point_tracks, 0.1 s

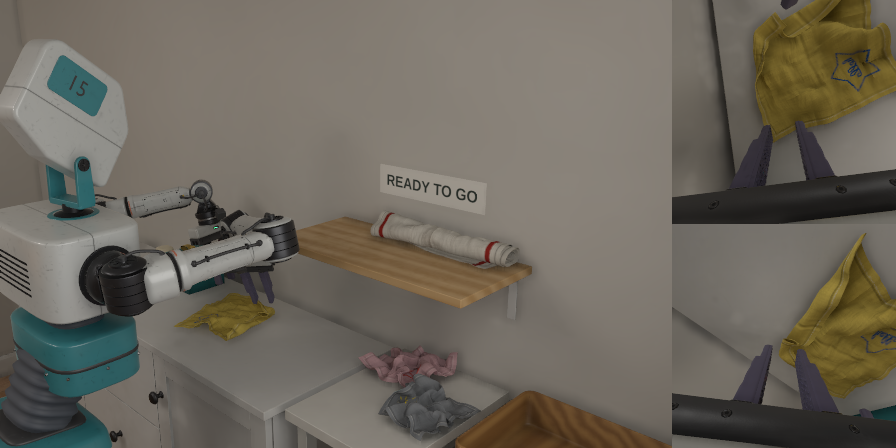R -196 197 1877, 18 75 64, -97 5 22, 34. L -321 154 2023, 22 95 20, -69 30 -66, 34. Base. Camera 839, -1 -96 -29
0: (250.2, 264.7, 1.801)
1: (271.6, 296.2, 1.871)
2: (252.4, 296.9, 1.883)
10: (213.1, 237.0, 2.000)
11: (216.3, 279.8, 2.006)
12: (231.1, 273.3, 2.041)
base: (0.000, 0.000, 0.000)

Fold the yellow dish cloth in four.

0: (247.6, 259.7, 1.790)
1: (268.1, 293.7, 1.856)
2: (249.5, 292.3, 1.873)
10: (211.6, 232.4, 1.994)
11: (214.3, 275.4, 1.999)
12: (229.4, 269.2, 2.035)
